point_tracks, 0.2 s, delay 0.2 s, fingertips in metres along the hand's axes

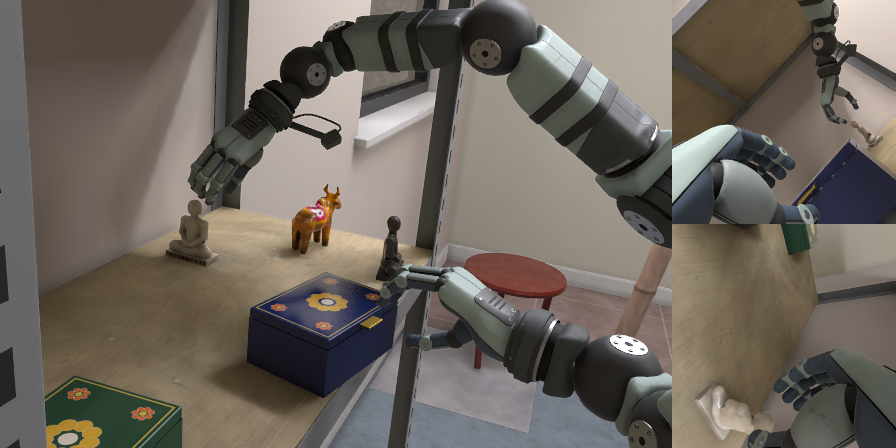R -159 -45 905, -48 74 46, -43 26 -86, 38, tips 13 14 104, 18 65 105, 3 64 105, -10 65 102. L 70 93 659, -75 32 58, 39 92 -1, 36, tips 12 -15 105, 18 -63 106, 4 -64 106, -10 -64 102. Camera 365, 9 -94 -32
0: (256.3, 118.7, 0.849)
1: (230.8, 185.7, 0.930)
2: (206.0, 194.9, 0.880)
3 thumb: (0.013, 0.014, 0.104)
4 index: (0.018, 0.065, 0.105)
5 middle: (0.003, 0.064, 0.105)
6 ring: (-0.010, 0.065, 0.102)
10: (514.0, 283.4, 0.590)
11: (416.0, 341.8, 0.659)
12: (394.0, 290.5, 0.660)
13 thumb: (0.012, -0.015, 0.105)
14 index: (0.018, -0.063, 0.106)
15 middle: (0.004, -0.064, 0.106)
16 ring: (-0.010, -0.064, 0.102)

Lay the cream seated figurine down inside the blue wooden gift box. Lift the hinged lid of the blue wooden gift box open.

0: (242.3, 135.2, 0.856)
1: (217.4, 200.7, 0.935)
2: (193.8, 209.9, 0.889)
3 thumb: (0.013, 0.016, 0.104)
4 index: (0.018, 0.061, 0.105)
5 middle: (0.003, 0.062, 0.105)
6 ring: (-0.010, 0.062, 0.102)
10: (485.8, 283.4, 0.598)
11: (391.9, 341.2, 0.667)
12: (370.2, 290.2, 0.668)
